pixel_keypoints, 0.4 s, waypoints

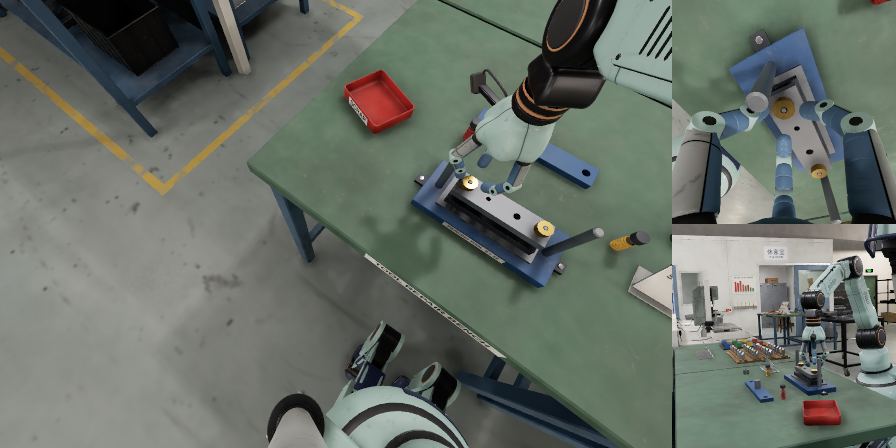R 243 -88 488, 0 37 93, 100 6 -3, 37, tips 0 -27 147, 23 13 147, -23 13 147. Base. Camera 534, 0 -36 -93

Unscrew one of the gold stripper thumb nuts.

R670370568615432553650437552t500500500i500500500m500500500 B500500500
